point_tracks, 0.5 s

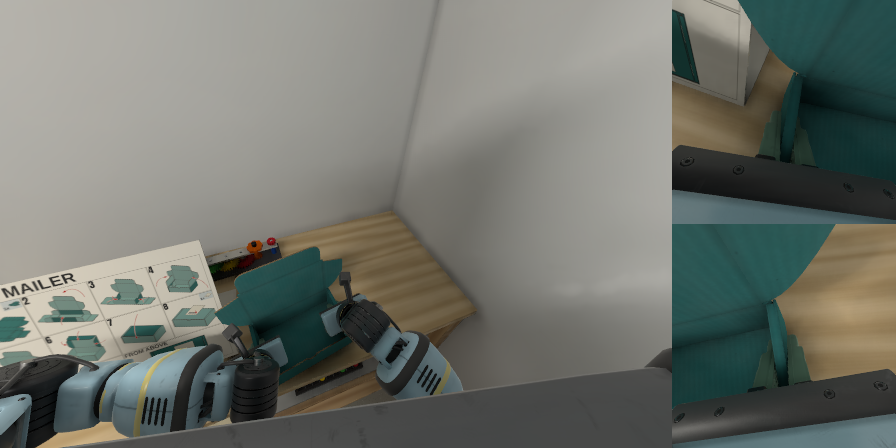R -6 228 619, -30 18 94, 88 -33 34, 10. L -190 299 548, -31 18 93, 88 -32 35, 9. Base. Head -6 43. Camera 618, 0 -73 -68
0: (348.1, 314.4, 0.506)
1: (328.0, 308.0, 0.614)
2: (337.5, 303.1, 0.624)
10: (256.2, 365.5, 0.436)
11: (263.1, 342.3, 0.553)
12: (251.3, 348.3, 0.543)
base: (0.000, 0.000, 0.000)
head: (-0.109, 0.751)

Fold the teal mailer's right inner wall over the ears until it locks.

0: (347.6, 316.0, 0.511)
1: (329.3, 308.7, 0.620)
2: (335.7, 305.4, 0.626)
10: (256.4, 364.7, 0.437)
11: (261.6, 342.9, 0.552)
12: (253.4, 347.0, 0.545)
